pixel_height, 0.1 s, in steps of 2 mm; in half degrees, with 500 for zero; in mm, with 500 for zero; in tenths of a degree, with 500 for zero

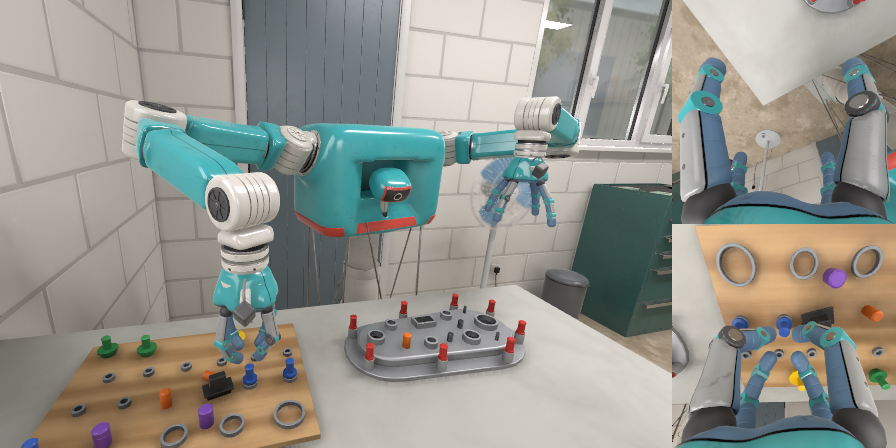R -113 299 393, 0 100 0, -86 0 52, 25, tips 0 -19 123, 20 0 123, 0 19 123, -20 0 123. L 417 161 705, 0 100 0, -86 0 -50, 126, tips 0 73 123, 73 0 123, 0 -73 123, -73 0 123. Base. Camera 1253, 1 27 96, 100 -4 0

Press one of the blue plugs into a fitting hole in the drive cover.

R248346477500500500501t500500500i500500500m500500500r500500500 L516213546 B500500500
